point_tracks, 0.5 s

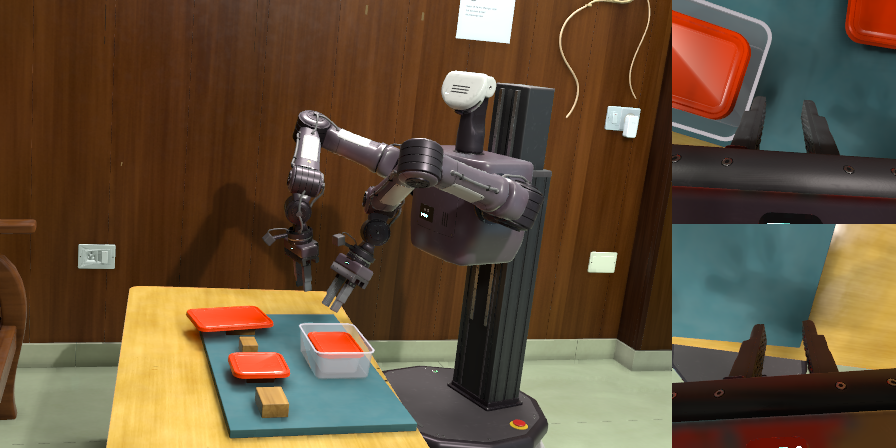R -86 160 2184, 6 95 31, -48 -25 84, 34. L -11 198 2032, -52 85 -4, -47 -25 84, 34. Base. Camera 751, 9 -97 -21
0: (299.3, 240.5, 2.147)
1: (307.1, 286.2, 2.161)
2: (298.1, 280.0, 2.207)
10: (355.8, 261.5, 2.036)
11: (325.5, 299.4, 2.055)
12: (335.7, 306.6, 2.009)
base: (0.000, 0.000, 0.000)

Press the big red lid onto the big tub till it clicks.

0: (278.7, 241.3, 2.126)
1: (282.5, 287.3, 2.145)
2: (270.7, 282.2, 2.175)
10: (335.5, 256.9, 2.044)
11: (315.1, 300.6, 2.055)
12: (326.5, 305.2, 2.032)
